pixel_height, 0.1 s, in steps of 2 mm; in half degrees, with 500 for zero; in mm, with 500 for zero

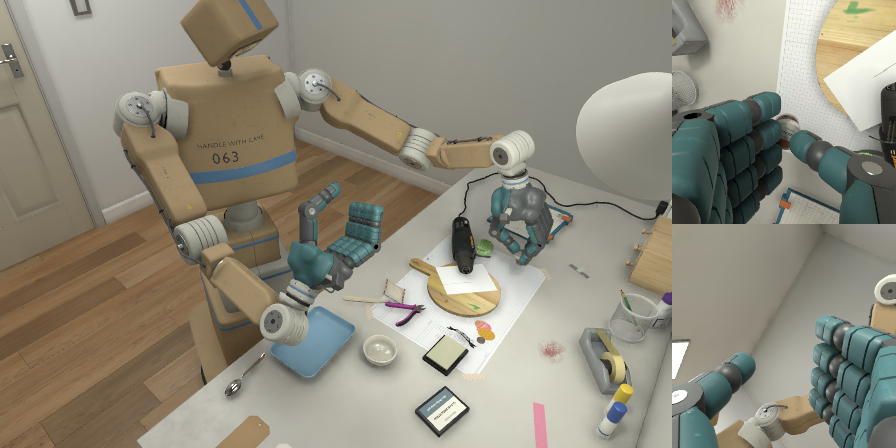R 24 491 734, 46 -64 61, 75 65 11, 59, tips 0 -44 180, 43 41 184, 14 41 184, -14 41 184, -43 41 184. L 475 708 874, 28 95 -13, -80 31 51, 7, tips 0 20 177, 43 -13 182, 14 -13 183, -14 -13 182, -43 -13 182. Camera 1605, 0 59 81, 100 0 0

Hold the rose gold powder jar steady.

R347204557500500500501t500499500i500500500m500500500r500500500l500500500 L529250436497467512493t500482492i500507497m500507497r500507497l500507497
